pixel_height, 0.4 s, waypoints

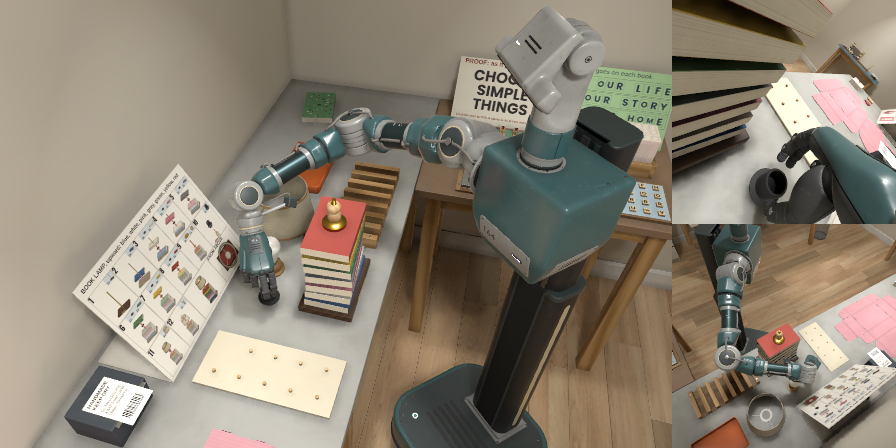R -180 989 830, 1 100 0, 24 0 -97, 48, tips 15 15 125, 24 78 125, 6 78 126, -10 40 66, -22 39 60. Base. Camera 1054, -1 69 72, 100 1 0

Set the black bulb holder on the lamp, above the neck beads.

R267286050500500500500t500500500i500500500r500500500l500500500 B500500500
